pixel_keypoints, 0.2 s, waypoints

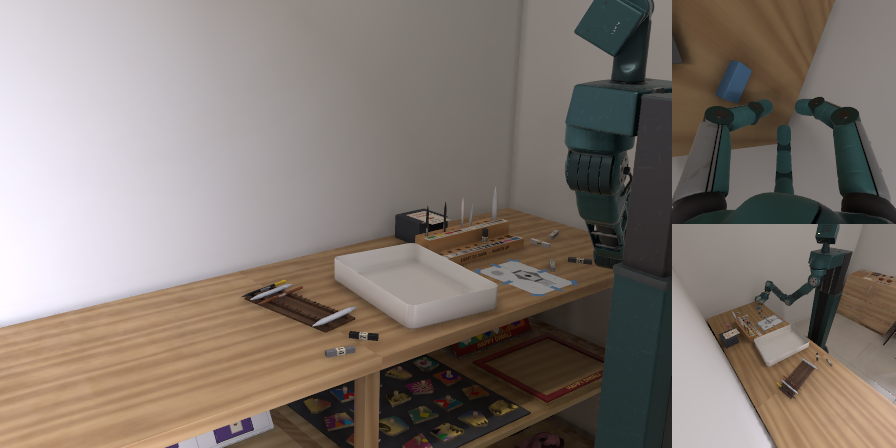R 794 30 2166, 21 36 91, 65 -74 14, 32, tips 0 -24 152, 21 12 153, -21 12 153. Base. Camera 747, 0 -95 -30

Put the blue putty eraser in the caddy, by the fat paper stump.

R786485498770521497788504496t500500500i500500500m500500500
